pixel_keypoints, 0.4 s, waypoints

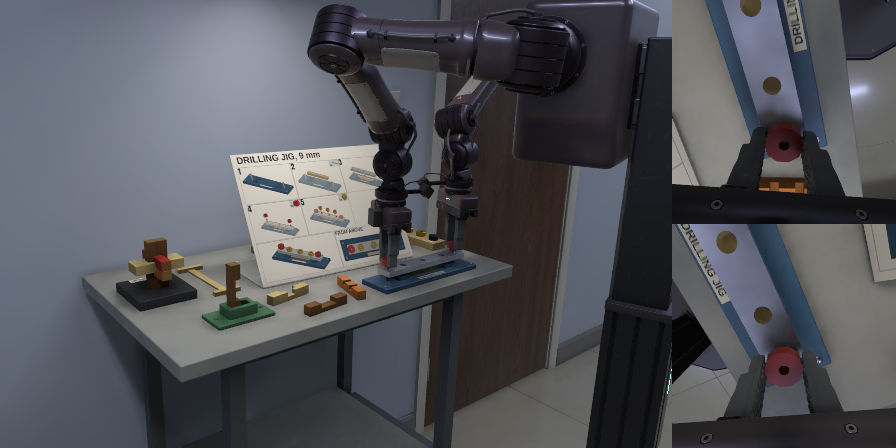R 278 44 1445, -2 97 26, -33 -25 91, 30. L 112 75 1318, -2 97 26, 34 25 -91, 29. Base. Camera 1322, 2 -97 -26

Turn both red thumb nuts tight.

R620452501612529504619523497 L553471500549554511553549490 B500500501
